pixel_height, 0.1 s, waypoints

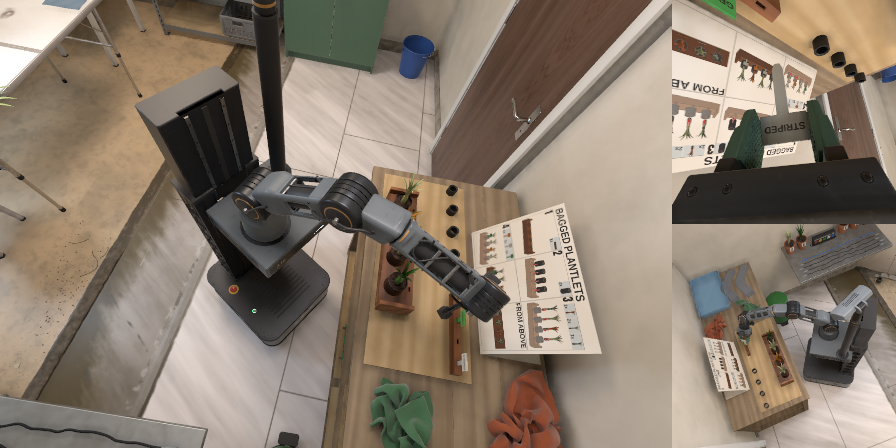R 455 741 240, 45 80 41, -68 0 74, 45. Base. Camera 965, 10 88 47, 99 -11 0

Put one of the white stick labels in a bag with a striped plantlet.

R468260220501444500491 B500500500
